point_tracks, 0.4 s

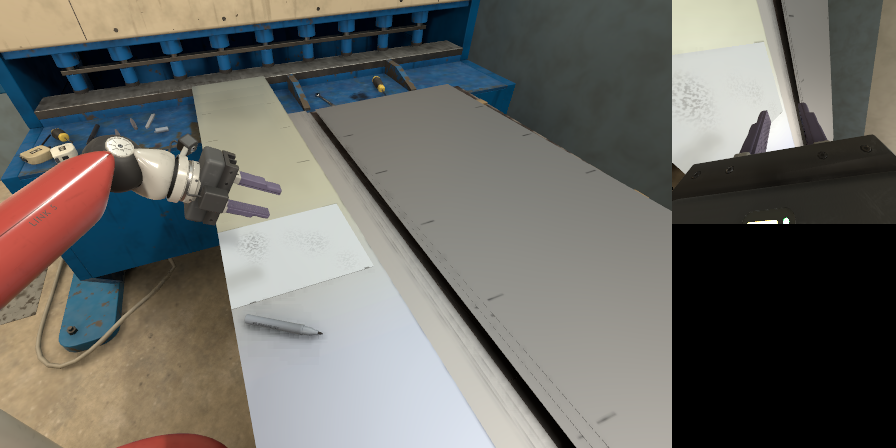R -116 -40 605, 81 18 55, 47 -76 -44, 40. Camera 506, -2 -74 -67
0: (193.5, 181.9, 0.538)
1: (259.7, 213.2, 0.618)
2: (273.5, 185.1, 0.591)

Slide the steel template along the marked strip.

0: (197.7, 193.7, 0.553)
1: (261.8, 222.7, 0.633)
2: (275.4, 195.8, 0.606)
